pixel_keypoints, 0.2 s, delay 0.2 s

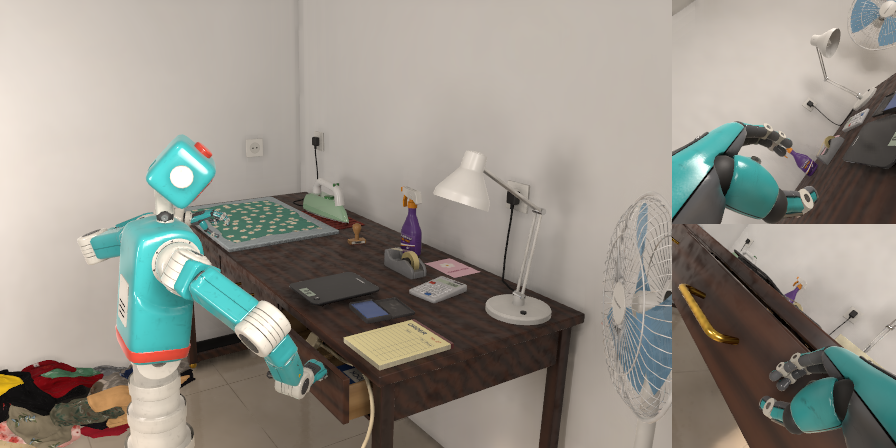R -56 367 1476, 5 64 77, 47 -69 55, 13, tips 9 20 82, 16 43 83, 4 42 82, -6 27 43, -14 26 39. L -326 15 1786, 74 63 25, -67 73 15, 37, tips 10 -8 82, 15 -54 83, 4 -54 83, -6 -27 44, -14 -26 39. Camera 832, 0 -96 -28

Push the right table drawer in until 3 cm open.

R484688511484734509492714511t500500500i500500500m500503501r500500500l499500500 L353467500379519500393494499t500500500i500499500m500500500r499500500l500500500
